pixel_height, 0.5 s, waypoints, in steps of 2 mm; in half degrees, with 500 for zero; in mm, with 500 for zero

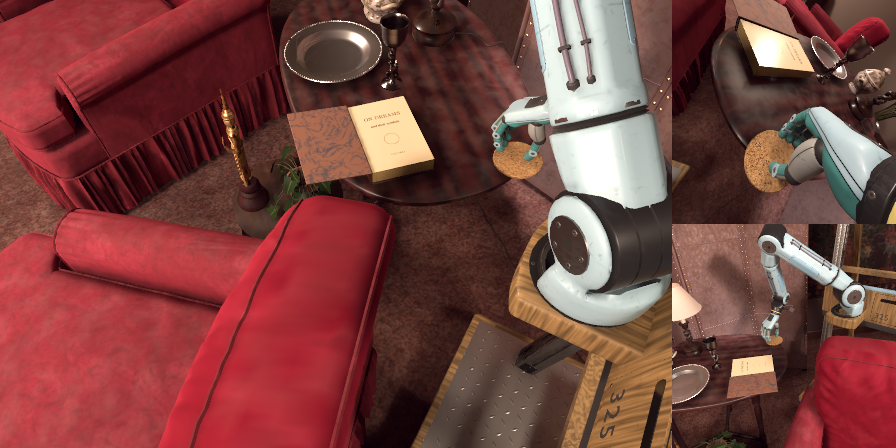R 323 777 715, 4 100 -2, -81 5 58, 40, tips 15 19 124, 21 74 125, 4 74 125, -12 74 122, -28 77 109. Camera 1413, -5 82 57, 100 6 0

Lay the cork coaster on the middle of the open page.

R539164310530501542499t500499500i500500500m500500500
